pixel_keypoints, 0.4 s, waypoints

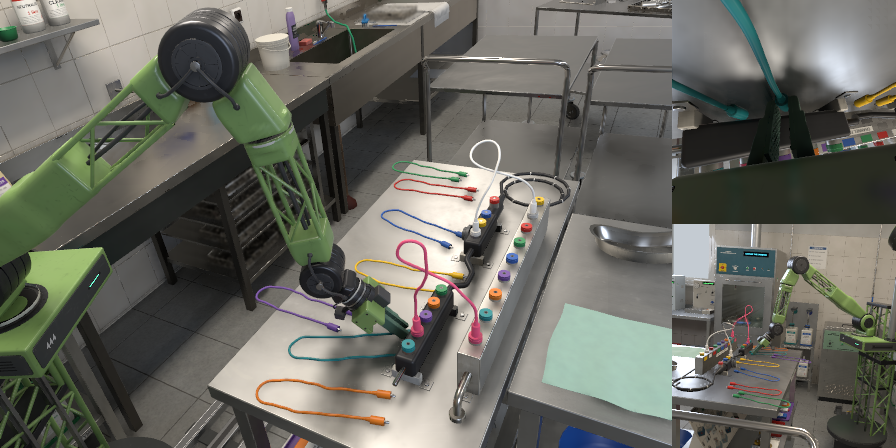R 153 235 1136, 74 59 31, 8 -54 83, 13. Base. Camera 829, -12 -84 -53

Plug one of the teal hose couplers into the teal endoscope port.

R510589479549642485550633476 B500500500
